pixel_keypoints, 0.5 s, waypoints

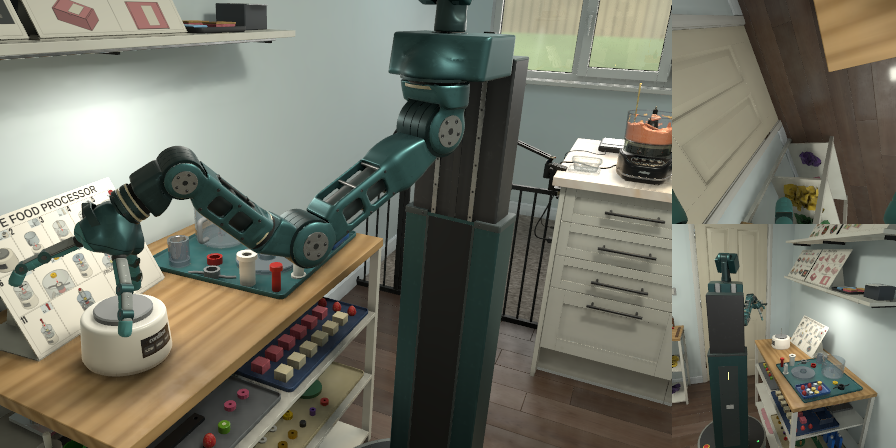R -370 122 887, -31 94 15, 92 26 31, 148, tips 0 -108 135, 94 54 137, -94 54 138. Base. Camera 699, 2 -94 -35

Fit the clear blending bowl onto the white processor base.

R276509500197602499312636501t500500500i500500500m499500500 B504499351
